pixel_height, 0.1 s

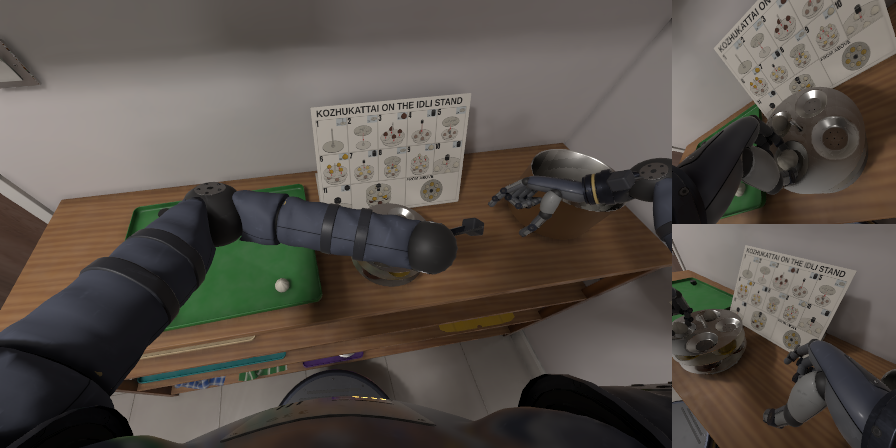R 393 489 365, -45 87 -22, -44 0 90, 52, tips 15 1 124, 15 92 126, 6 44 74, -9 40 66, -21 39 60. L 106 516 289, 0 100 0, 34 0 -94, 16, tips 15 -25 124, 15 -67 125, 7 -45 65, -10 -42 57, -22 -41 52. Base. Head -3 55. Camera 641, 0 82 57, 100 0 0

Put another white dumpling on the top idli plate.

R508215152500500500501t499500500i500500500m500500500r500500500l500500500 L384247135500500500503t500503500i500497500m500500500r500501500l501500501 B500500500
